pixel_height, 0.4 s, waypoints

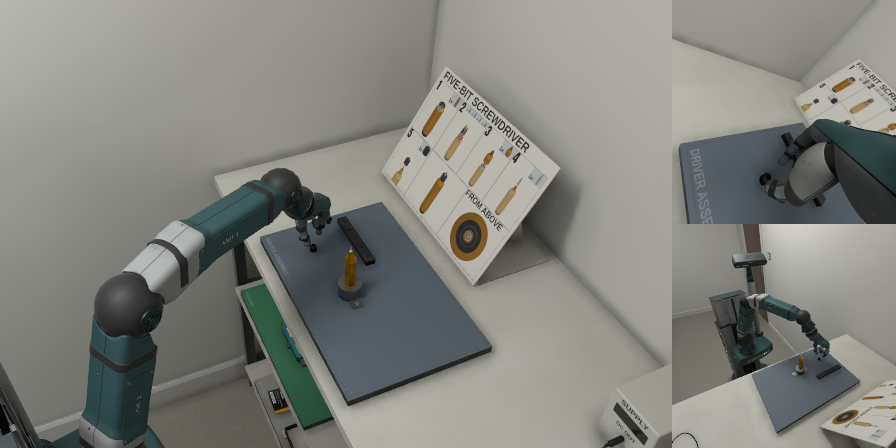R -37 1005 1081, 0 100 0, 58 0 81, 14, tips 15 26 125, 16 68 125, 6 43 74. Camera 1068, 1 67 74, 100 -1 0

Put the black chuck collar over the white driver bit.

R312244035500500500501t500499499i500500500m500500500
